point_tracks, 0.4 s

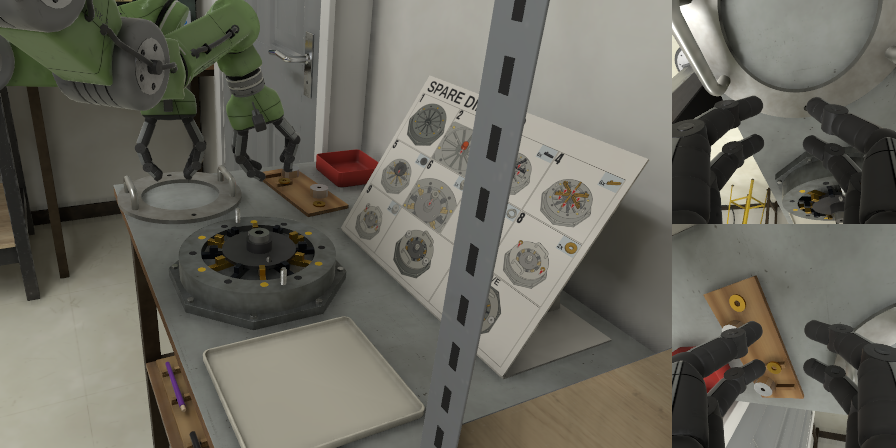R -116 -107 1060, 20 78 60, -94 32 -10, 33, tips 19 -25 147, 18 25 146, -18 25 146, -18 -25 146. L -286 -93 1032, 1 98 21, 97 -6 25, 35, tips 19 25 147, 18 -25 147, -18 -25 146, -18 25 147. Base. Camera 472, 6 -89 -44
0: (252.1, 103.9, 0.989)
1: (284.9, 159.2, 1.063)
2: (256.6, 168.3, 1.057)
3: (0.019, -0.025, 0.147)
4: (0.018, 0.025, 0.146)
5: (-0.018, 0.025, 0.146)
6: (-0.018, -0.025, 0.146)
10: (167.2, 100.0, 1.006)
11: (187.8, 169.3, 1.039)
12: (155.6, 170.5, 1.025)
13: (0.019, 0.025, 0.147)
14: (0.018, -0.025, 0.147)
15: (-0.018, -0.025, 0.146)
16: (-0.018, 0.025, 0.147)
base: (0.000, 0.000, 0.000)

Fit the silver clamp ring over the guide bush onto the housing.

0: (252.2, 104.0, 0.989)
1: (284.9, 159.4, 1.063)
2: (256.8, 168.4, 1.057)
4: (0.018, 0.024, 0.147)
5: (-0.018, 0.024, 0.146)
6: (-0.018, -0.024, 0.146)
10: (167.4, 100.1, 1.006)
11: (188.0, 169.4, 1.039)
12: (155.8, 170.6, 1.025)
13: (0.019, 0.026, 0.147)
14: (0.018, -0.026, 0.147)
base: (-0.002, 0.002, 0.182)
